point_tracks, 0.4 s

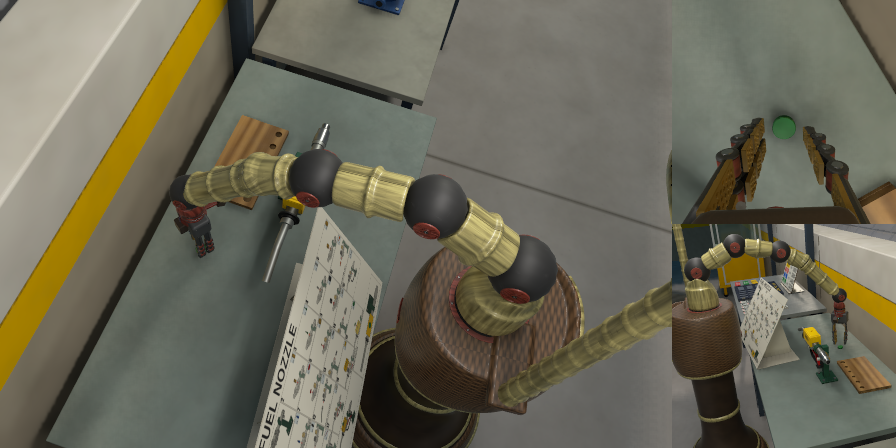R -377 50 1632, -10 45 89, -60 -74 31, 46. Base. Camera 1556, 9 -45 -89
0: (193.9, 221.5, 1.525)
1: (205.1, 250.1, 1.622)
2: (192.7, 232.3, 1.642)
base: (0.000, 0.000, 0.000)

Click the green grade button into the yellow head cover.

0: (194.7, 225.2, 1.545)
1: (205.7, 253.3, 1.641)
2: (193.6, 235.6, 1.661)
